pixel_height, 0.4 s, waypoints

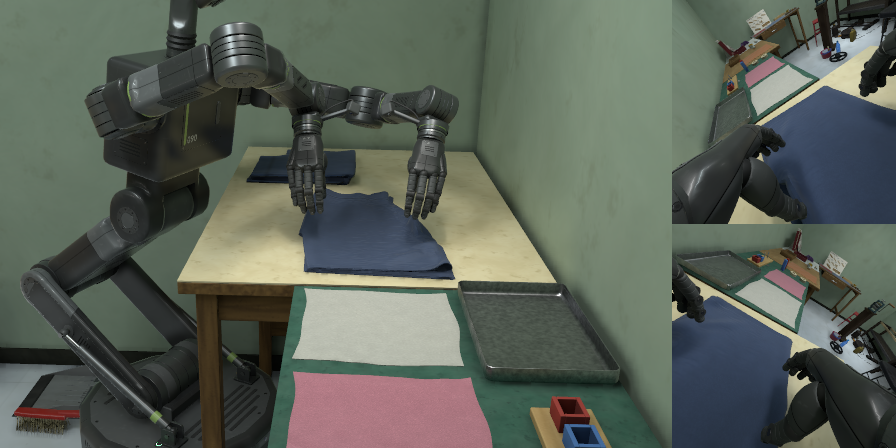R -24 480 1494, 15 99 -2, -10 0 -100, 84, tips 15 -3 124, 21 96 125, 4 96 125, -12 96 122, -27 96 107. L 167 480 1479, -15 99 1, 10 0 100, 83, tips 15 3 125, 21 -95 125, 4 -96 125, -13 -96 122, -28 -96 107. Base. Camera 559, 1 34 94, 100 -2 0

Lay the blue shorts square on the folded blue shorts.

R319224021497500500499t500500500i500500500m500500500r500500500l499502499 L407230019498500500501t500500500i500500500m500499500r500500500l500500499 B500500500
